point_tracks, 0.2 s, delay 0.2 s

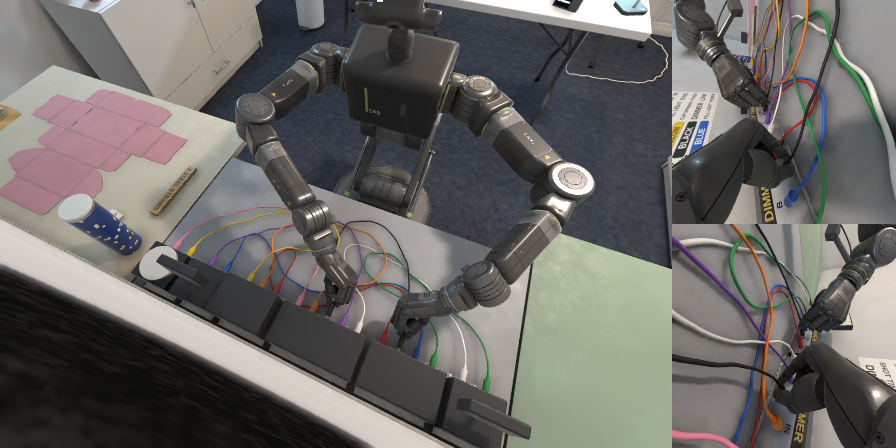R -5 193 756, -25 90 36, 91 34 -22, 0, tips 15 37 125, 16 57 126, 6 44 74, -10 41 66, -22 39 60. L 162 255 715, -25 90 36, 91 34 -23, 0, tips 15 -37 125, 16 -56 127, 6 -44 74, -10 -40 66, -22 -39 60. Base. Camera 789, -3 -49 -87
0: (345.9, 259.0, 0.713)
1: (329.5, 298.6, 0.758)
2: (336.8, 301.8, 0.753)
3: (0.015, 0.037, 0.125)
4: (0.016, 0.057, 0.126)
5: (0.006, 0.044, 0.074)
6: (-0.010, 0.041, 0.066)
7: (-0.022, 0.039, 0.060)
10: (421.4, 289.4, 0.672)
11: (407.6, 332.9, 0.713)
12: (399.5, 329.3, 0.717)
13: (0.015, -0.037, 0.125)
14: (0.016, -0.056, 0.127)
15: (0.006, -0.044, 0.074)
16: (-0.010, -0.040, 0.066)
17: (-0.022, -0.039, 0.060)
base: (0.000, 0.000, 0.000)

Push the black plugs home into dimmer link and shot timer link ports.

0: (343.6, 263.4, 0.708)
1: (327.2, 303.0, 0.753)
2: (334.5, 306.3, 0.748)
3: (0.015, 0.048, 0.121)
4: (0.018, 0.046, 0.122)
5: (0.006, 0.044, 0.071)
6: (-0.010, 0.041, 0.064)
7: (-0.021, 0.039, 0.058)
10: (419.8, 294.5, 0.666)
11: (406.0, 338.1, 0.706)
12: (397.8, 334.5, 0.711)
13: (0.017, -0.054, 0.119)
14: (0.019, -0.037, 0.119)
15: (0.006, -0.044, 0.071)
16: (-0.010, -0.040, 0.063)
17: (-0.021, -0.039, 0.056)
